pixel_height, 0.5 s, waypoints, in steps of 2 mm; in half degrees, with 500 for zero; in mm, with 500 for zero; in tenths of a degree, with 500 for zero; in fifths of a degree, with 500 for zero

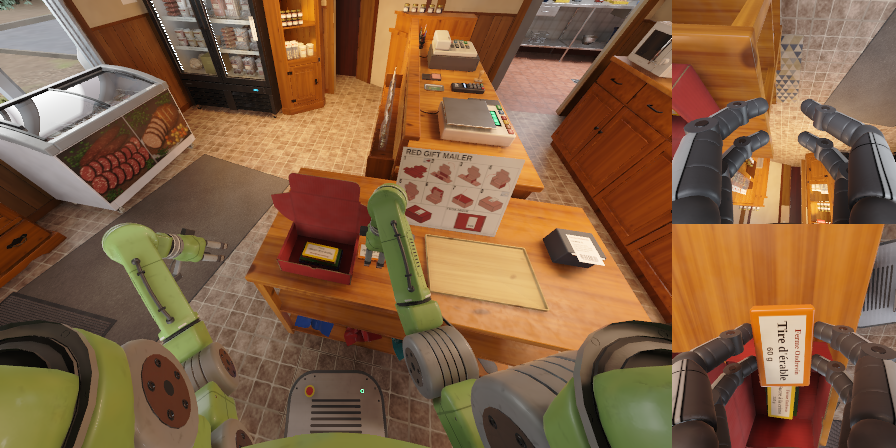R 120 610 367, 2 99 11, -19 11 -98, 51, tips 18 -34 146, 18 33 146, -18 33 146, -18 -34 146. L -380 602 370, 15 87 47, -97 5 23, 30, tips 18 23 147, 18 -23 147, -18 -23 147, -18 23 147. Base. Head 0 52. Camera 1602, 0 79 62, 100 0 0

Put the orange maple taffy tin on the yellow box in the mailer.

R317241498504504500485t500508498i500488498m500488498r500513498 L214249500500500500499t500500500i500499500m500500500r500501500 B500500500
